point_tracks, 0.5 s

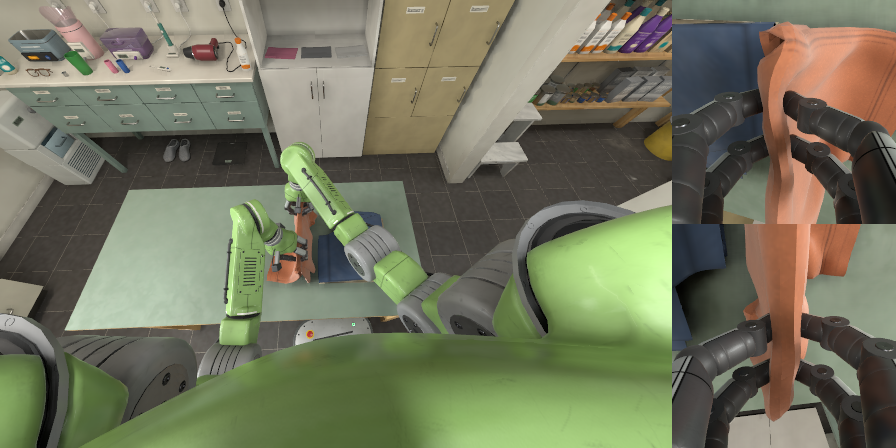R -128 -54 809, -12 46 88, -99 -3 -12, 3, tips 19 -6 146, 18 13 145, -18 9 147, -18 -10 146. L -125 98 731, 29 43 86, -96 15 24, 3, tips 17 4 146, 18 -16 146, -18 -13 146, -18 6 146. Base. Head -12 63. Camera 870, 0 -45 -89
0: (298.7, 188.2, 0.703)
1: (302.7, 208.1, 0.810)
2: (296.3, 207.8, 0.808)
3: (0.019, -0.006, 0.146)
4: (0.018, 0.013, 0.145)
5: (-0.018, 0.009, 0.147)
6: (-0.018, -0.010, 0.146)
10: (278.1, 239.4, 0.628)
11: (293.3, 253.3, 0.733)
12: (299.9, 252.5, 0.728)
13: (0.017, 0.004, 0.146)
14: (0.018, -0.016, 0.146)
15: (-0.018, -0.013, 0.146)
16: (-0.018, 0.006, 0.146)
base: (0.000, 0.000, 0.000)
head: (-0.202, 1.098)

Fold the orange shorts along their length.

0: (312.5, 191.4, 0.721)
1: (312.1, 210.4, 0.827)
2: (306.6, 210.0, 0.824)
3: (0.018, 0.022, 0.128)
4: (0.018, -0.023, 0.123)
5: (-0.018, -0.033, 0.117)
6: (-0.018, 0.028, 0.120)
10: (291.2, 242.0, 0.643)
11: (304.4, 255.0, 0.749)
12: (310.0, 254.3, 0.745)
13: (0.018, -0.023, 0.128)
14: (0.018, 0.023, 0.122)
15: (-0.018, 0.028, 0.120)
16: (-0.018, -0.032, 0.118)
